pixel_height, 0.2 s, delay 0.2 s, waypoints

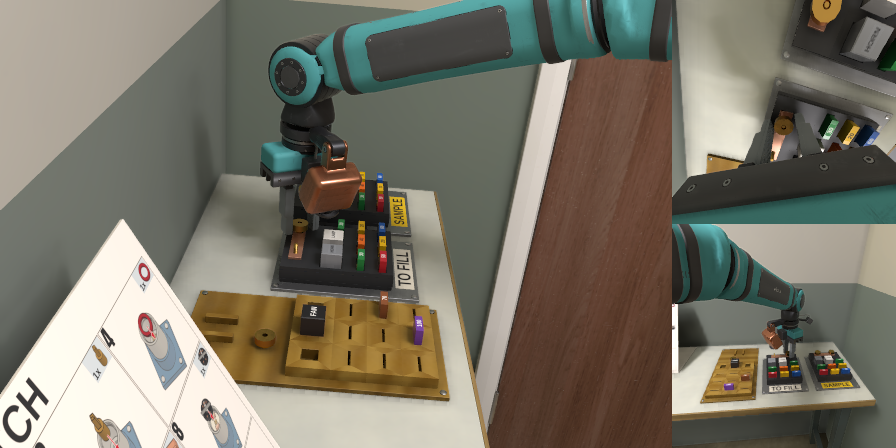R -17 471 901, 0 100 0, 88 0 47, 31. Camera 521, 3 46 89, 100 -7 0

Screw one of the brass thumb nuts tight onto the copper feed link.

R299221049500471500489
